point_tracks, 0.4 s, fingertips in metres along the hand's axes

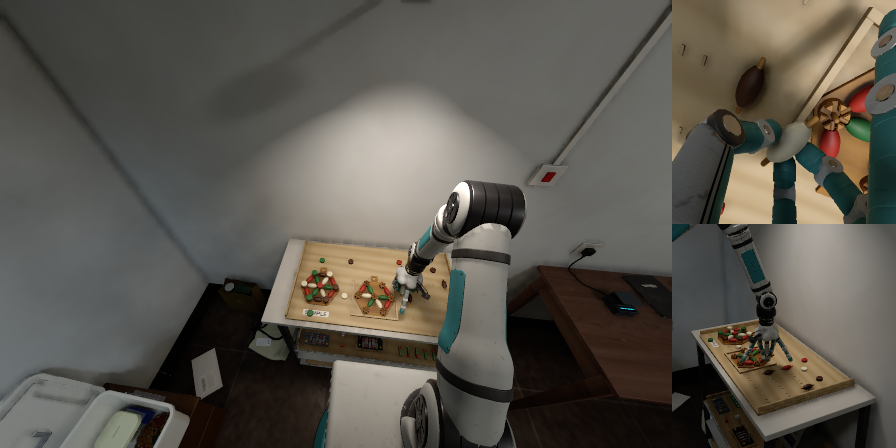R 285 276 959, -4 69 73, -85 -40 34, 17, tips 0 -16 146, 97 -32 142, 10 14 147, -9 13 146, -95 -31 143. Base. Camera 954, 0 -70 -71
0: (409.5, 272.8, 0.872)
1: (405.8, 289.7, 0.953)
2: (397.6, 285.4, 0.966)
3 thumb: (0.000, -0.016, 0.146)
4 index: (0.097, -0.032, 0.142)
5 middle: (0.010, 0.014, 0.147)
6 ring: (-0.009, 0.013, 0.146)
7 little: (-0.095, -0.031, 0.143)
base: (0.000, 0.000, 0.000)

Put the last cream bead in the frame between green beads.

0: (389.9, 271.4, 0.886)
1: (384.8, 287.0, 0.971)
2: (380.6, 283.5, 0.981)
3 thumb: (0.000, -0.007, 0.141)
4 index: (0.100, -0.032, 0.140)
5 middle: (0.006, 0.004, 0.142)
6 ring: (-0.005, 0.006, 0.142)
7 little: (-0.089, -0.029, 0.145)
